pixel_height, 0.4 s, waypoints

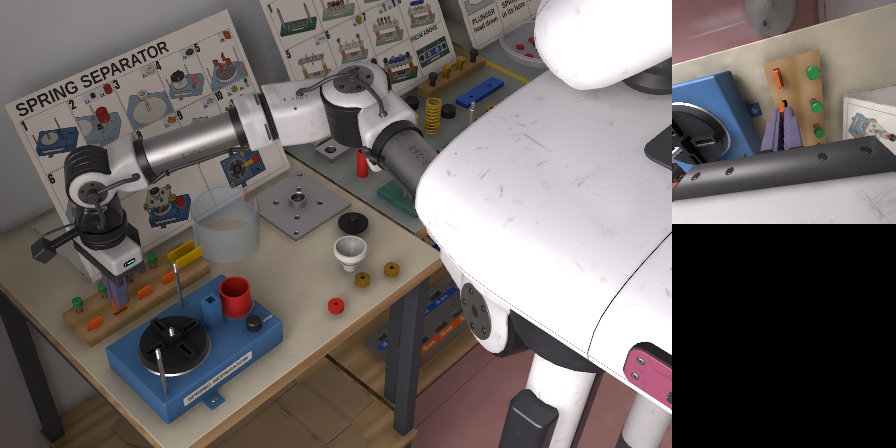R -317 937 887, 0 100 -1, -71 0 71, 4. Base. Camera 989, 0 67 75, 100 0 0

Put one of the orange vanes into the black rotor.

R135305105500500500501 B500500500
